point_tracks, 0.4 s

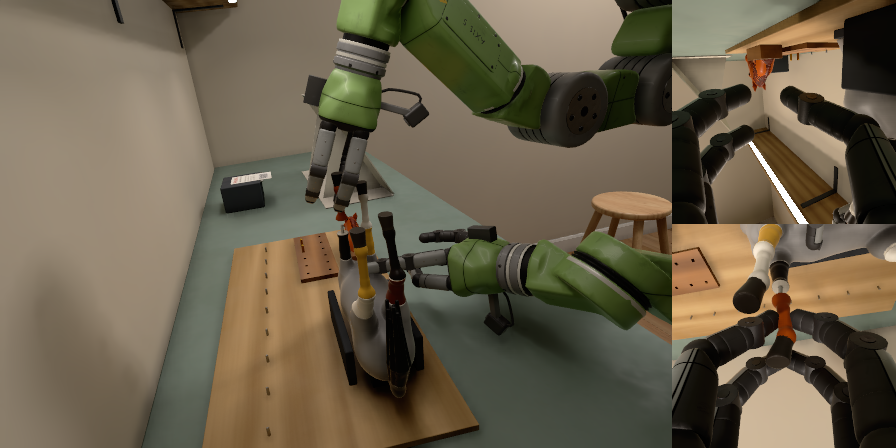R -12 -37 499, -25 90 37, 1 38 -92, 5, tips 18 -10 146, 18 11 146, -18 6 145, -18 -4 145. L 116 48 583, -59 -2 81, -78 25 -57, 21, tips 18 4 145, 18 -33 147, -18 -33 146, -18 108 124. Base. Camera 359, -12 -92 -38
0: (350.3, 98.2, 0.454)
1: (325.6, 191.1, 0.510)
2: (325.3, 197.3, 0.487)
3: (0.018, -0.010, 0.146)
4: (0.018, 0.011, 0.146)
5: (-0.018, 0.006, 0.145)
6: (-0.018, -0.004, 0.145)
10: (486.2, 264.0, 0.486)
11: (403.7, 259.4, 0.571)
12: (422.4, 251.2, 0.595)
13: (0.018, 0.004, 0.145)
14: (0.018, -0.033, 0.147)
15: (-0.018, -0.033, 0.146)
16: (-0.018, 0.108, 0.124)
base: (0.000, 0.000, 0.000)

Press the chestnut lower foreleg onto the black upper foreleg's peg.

0: (349.7, 103.0, 0.456)
1: (325.5, 195.7, 0.510)
2: (325.2, 200.8, 0.492)
3: (0.018, 0.006, 0.139)
4: (0.018, -0.011, 0.135)
5: (-0.018, -0.014, 0.134)
6: (-0.018, 0.017, 0.134)
10: (485.9, 272.8, 0.489)
11: (405.0, 268.1, 0.576)
12: (423.7, 257.6, 0.599)
13: (0.018, 0.005, 0.145)
15: (-0.018, -0.033, 0.147)
16: (-0.018, 0.106, 0.126)
